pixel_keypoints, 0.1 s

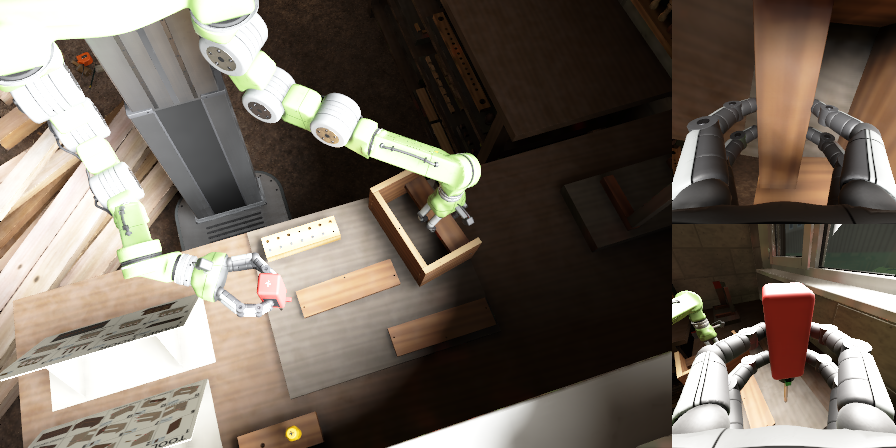R -129 129 1019, 97 25 6, -21 90 -38, 35, tips 19 -23 145, 18 28 147, -18 28 146, -18 -23 144. L 280 -19 1417, 1 40 92, -85 49 -21, 53, tips 18 34 146, 18 -34 145, -18 -36 146, -18 33 145. Base. Camera 2208, -2 -38 -92

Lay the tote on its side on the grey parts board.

R373575500436582497431611502t500538479i499446465m499446466r499549468 L609461502593497504609481501t501472491i500537485m500540483r500463485 B500500500
